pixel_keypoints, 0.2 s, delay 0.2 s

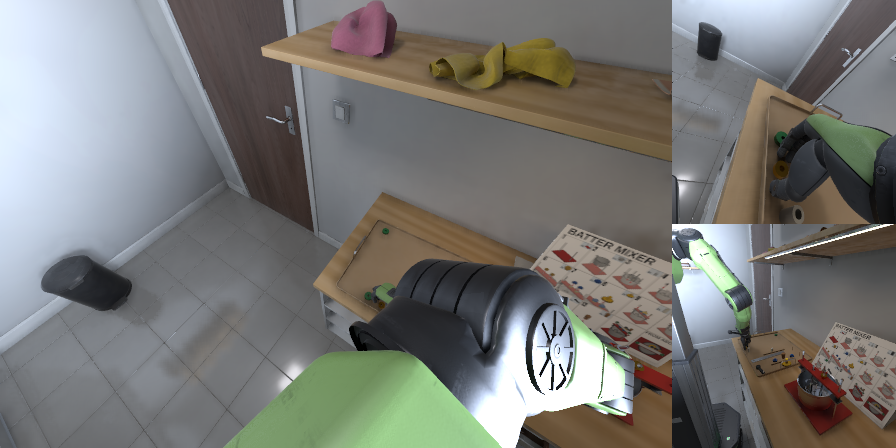R 162 285 791, 0 61 79, -58 -65 49, 34, tips 15 22 124, 24 71 126, 6 72 125, -10 40 66. Base. Head -41 53. Camera 824, 0 -61 -80

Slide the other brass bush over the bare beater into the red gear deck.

R551600499549626503540611496t500505500i500493500m500495500r500500500 B500500500 E500500
